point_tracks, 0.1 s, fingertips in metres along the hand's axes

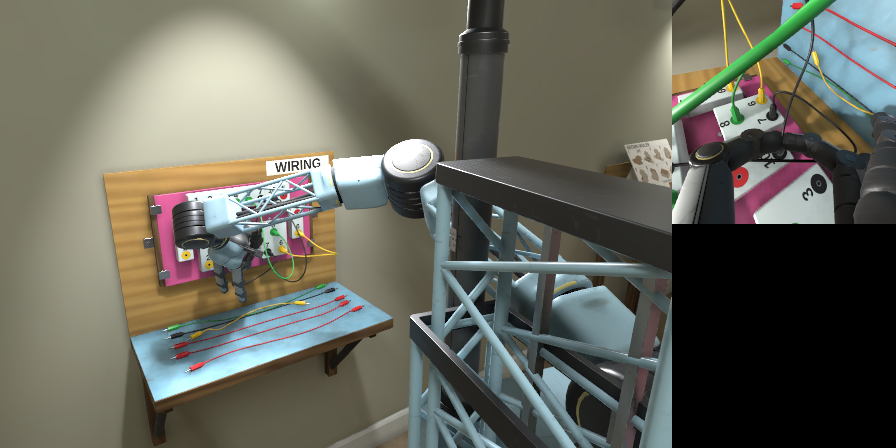R -218 79 1197, 28 27 92, -41 90 -14, 0, tips 0 -12 156, 30 115 165, 0 6 158, -30 115 165. Base. Camera 1342, -1 -96 -29
0: (229.9, 242.2, 1.086)
1: (254.1, 249.4, 1.198)
2: (250.7, 256.3, 1.195)
3 thumb: (0.000, -0.012, 0.156)
4 index: (0.030, 0.115, 0.165)
5 middle: (0.000, 0.006, 0.158)
6 ring: (-0.030, 0.115, 0.165)
base: (0.000, 0.000, 0.000)

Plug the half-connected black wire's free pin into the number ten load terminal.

0: (227.8, 239.8, 1.094)
1: (252.4, 247.4, 1.205)
2: (249.0, 254.3, 1.202)
3 thumb: (0.000, -0.007, 0.155)
4 index: (0.030, 0.113, 0.166)
5 middle: (0.000, -0.001, 0.156)
6 ring: (-0.030, 0.113, 0.166)
